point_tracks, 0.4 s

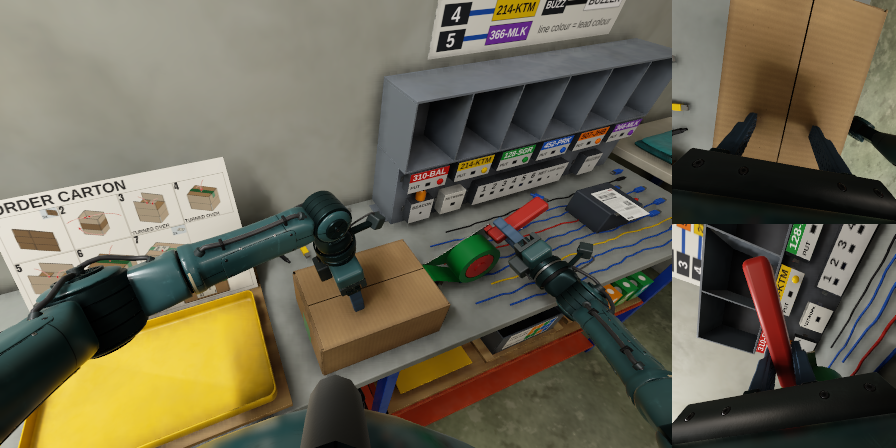R 368 7 740, -36 -65 67, 50 47 72, 22. L 27 124 646, 20 65 73, 35 65 -67, 73. Base. Head 0 44. Camera 659, 0 -72 -70
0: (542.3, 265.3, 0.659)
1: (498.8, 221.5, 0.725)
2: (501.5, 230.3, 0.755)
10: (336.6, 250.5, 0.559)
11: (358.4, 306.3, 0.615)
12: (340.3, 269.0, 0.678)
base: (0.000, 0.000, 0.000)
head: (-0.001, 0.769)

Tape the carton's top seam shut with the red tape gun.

0: (542.3, 265.1, 0.659)
1: (499.6, 223.6, 0.733)
2: (500.8, 227.8, 0.747)
10: (336.8, 254.4, 0.565)
11: (358.2, 309.3, 0.621)
12: (340.4, 272.6, 0.684)
